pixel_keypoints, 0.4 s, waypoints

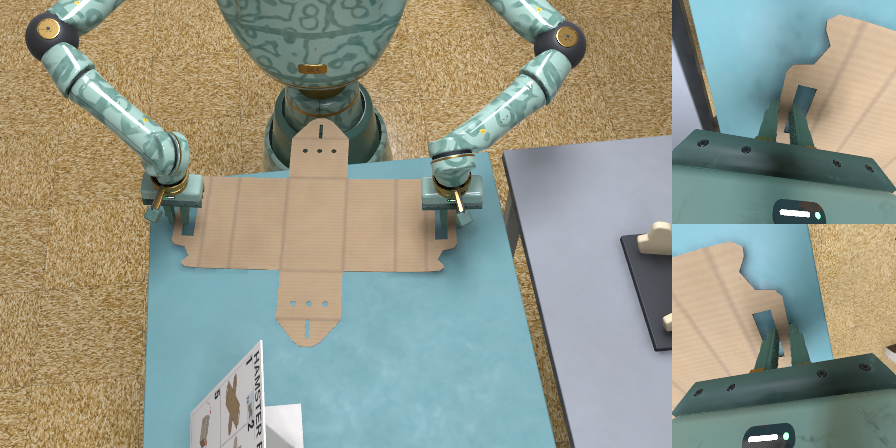R -311 -13 1751, -3 54 84, -100 -5 0, 16. L 225 -5 1722, 11 55 83, -99 2 11, 16. Base. Camera 2285, -4 -55 -84

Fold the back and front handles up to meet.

R336438501355491501332489501 L614442501602496502626495501 B500500500
